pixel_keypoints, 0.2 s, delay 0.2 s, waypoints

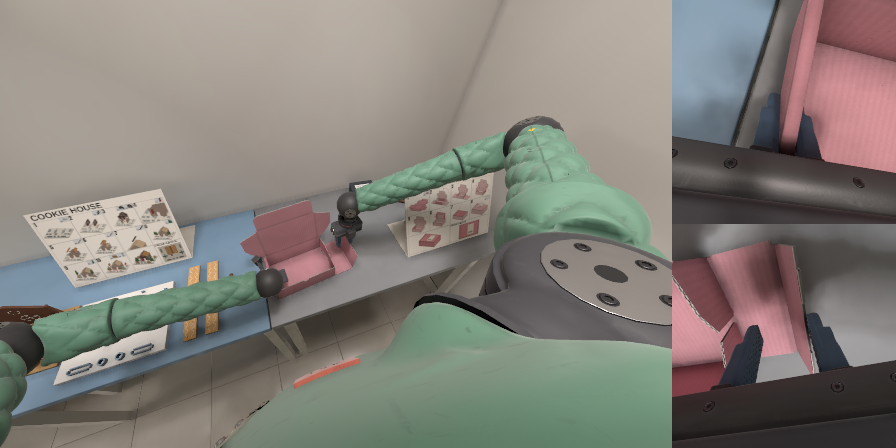R 34 73 911, -6 66 75, 90 -30 33, 45. L -246 216 870, -21 20 96, 91 -33 27, 9. Base. Head -29 50. Camera 829, 0 -64 -77

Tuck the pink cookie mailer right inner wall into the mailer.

R513496501504528502515522498 L434588517438582513434585517 B500500500
